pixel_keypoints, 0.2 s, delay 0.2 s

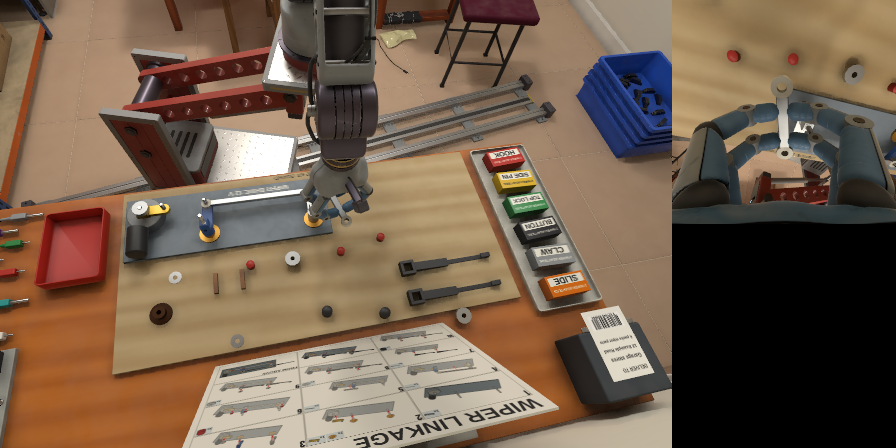R 0 -36 709, -5 45 89, -90 37 -24, 7, tips 18 -12 130, 18 11 130, -18 11 130, -18 -12 130. Base. Camera 1508, 5 -45 -89

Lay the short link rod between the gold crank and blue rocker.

R430392486442454482432449494t500505497i500492496m500492495r500509495 B500500500
